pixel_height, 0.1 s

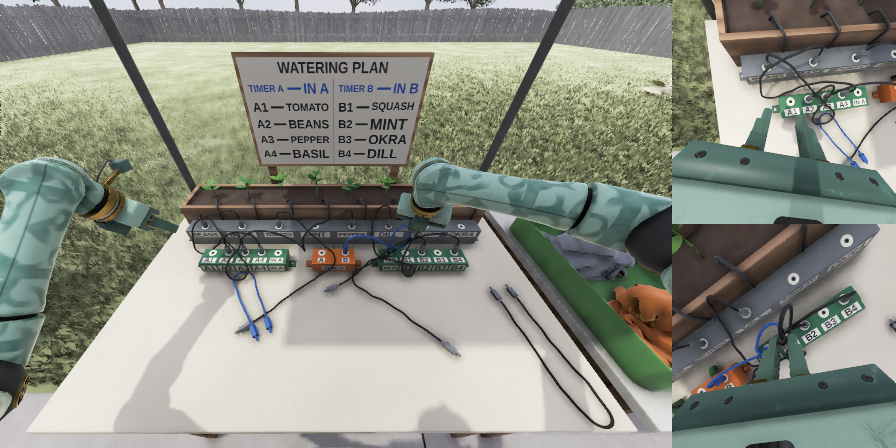R 215 418 436, 15 92 38, 93 0 -36, 13. L -419 378 399, 16 87 46, 94 1 -34, 34. Base. Head 0 43. Camera 574, 0 68 73, 100 0 0

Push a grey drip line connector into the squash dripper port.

R425217156521479493487 L164225196 B500500500
